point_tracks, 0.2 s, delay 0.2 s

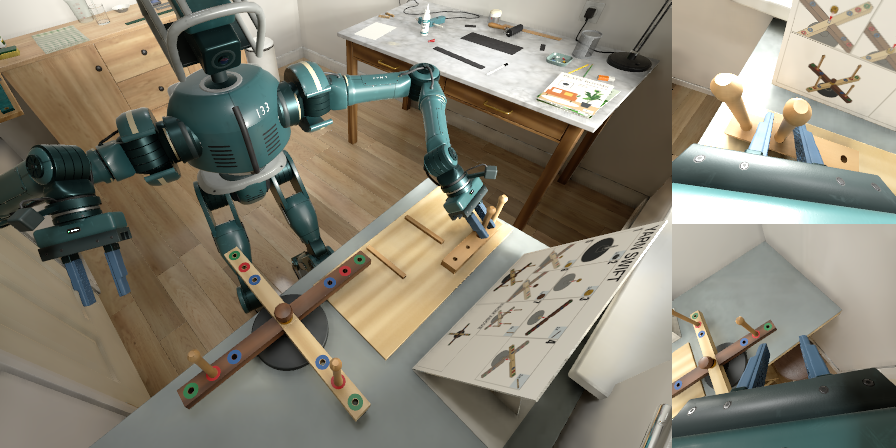R -371 110 534, 25 96 12, -95 27 -16, 43. L 372 12 823, 60 78 19, -64 61 -47, 29. Base. Camera 716, -5 -64 -77
0: (78.8, 219.8, 0.519)
1: (125.0, 285.7, 0.539)
2: (83.8, 297.5, 0.529)
10: (459.3, 189.4, 0.800)
11: (480.8, 234.0, 0.812)
12: (489.2, 221.9, 0.834)
base: (0.000, 0.000, 0.000)

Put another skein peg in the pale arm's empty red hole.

0: (78.8, 219.9, 0.519)
1: (125.0, 285.8, 0.539)
2: (83.8, 297.6, 0.529)
10: (459.2, 189.3, 0.800)
11: (483.2, 230.5, 0.818)
12: (486.9, 225.1, 0.828)
